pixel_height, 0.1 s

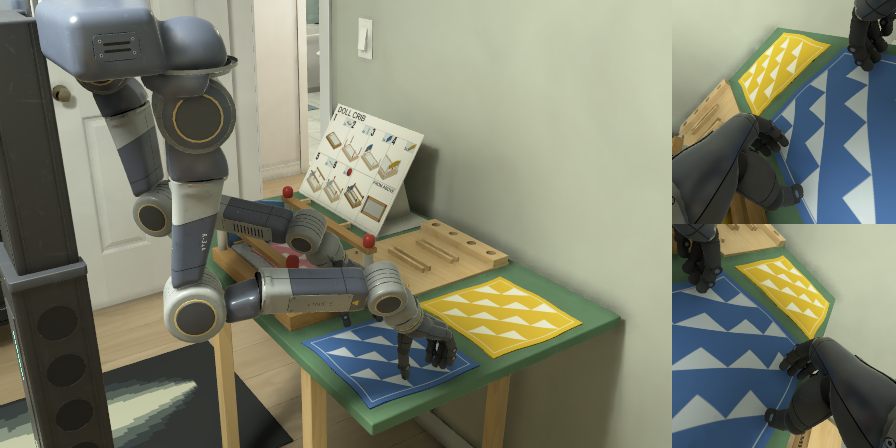R 150 750 1085, 0 100 1, 76 0 65, 53, tips 14 13 125, 21 81 126, 4 81 125, -13 81 122, -27 83 109. L 53 748 1248, 0 100 0, -93 0 -36, 53, tips 15 -13 124, 21 -81 126, 4 -81 125, -13 -81 122, -28 -83 109. Base. Camera 783, 0 40 92, 100 0 0

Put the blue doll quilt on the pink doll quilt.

R418367027499500500501t500500500i500499500m500500500r500500500 L363320028500501500499t500499500i500500500m500499500r500500500l500499500 B500500500
